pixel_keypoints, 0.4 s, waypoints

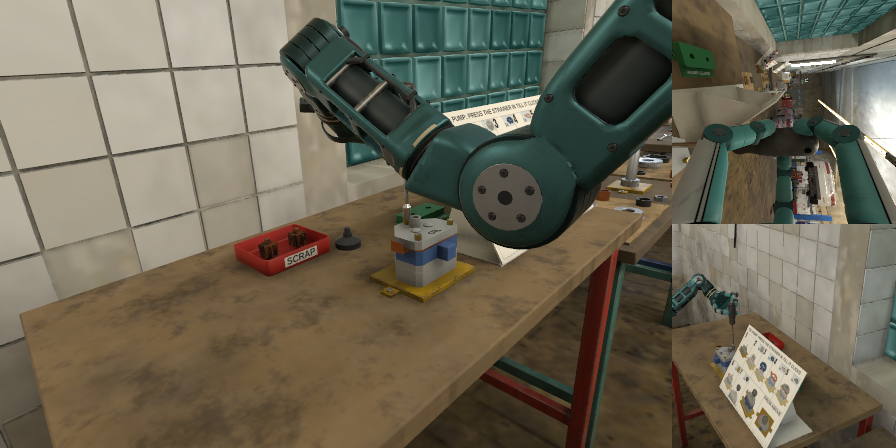R 102 -189 664, 66 -23 71, 41 -69 -60, 31, tips 0 -21 150, 18 10 150, -26 15 150. Base. Camera 346, -8 -94 -34

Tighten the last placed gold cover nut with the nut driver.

R495330575560341500567313505t498512494i469495483m542484471 B499500500
